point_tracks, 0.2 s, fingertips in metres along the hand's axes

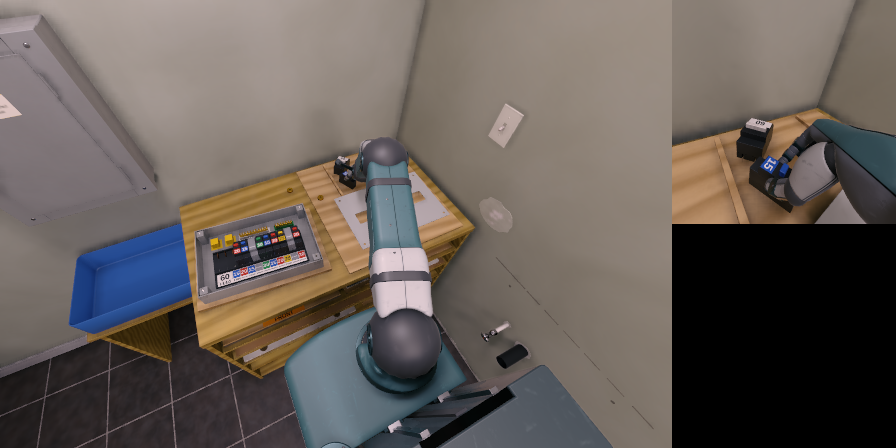R 55 -207 1149, -42 30 86, 53 -69 50, 10, tips 16 28 124, 15 63 125, 7 44 66. Base. Head -24 54. Camera 870, 0 -59 -81
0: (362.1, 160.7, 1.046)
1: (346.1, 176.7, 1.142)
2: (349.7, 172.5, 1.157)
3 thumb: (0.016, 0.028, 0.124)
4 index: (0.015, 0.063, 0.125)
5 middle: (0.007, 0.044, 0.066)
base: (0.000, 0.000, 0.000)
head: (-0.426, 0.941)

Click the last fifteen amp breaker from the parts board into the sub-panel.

0: (357.4, 155.2, 1.050)
1: (347.0, 176.2, 1.145)
2: (348.4, 173.1, 1.156)
3 thumb: (0.016, 0.037, 0.122)
4 index: (0.016, 0.056, 0.123)
5 middle: (0.007, 0.044, 0.064)
head: (-0.425, 0.940)
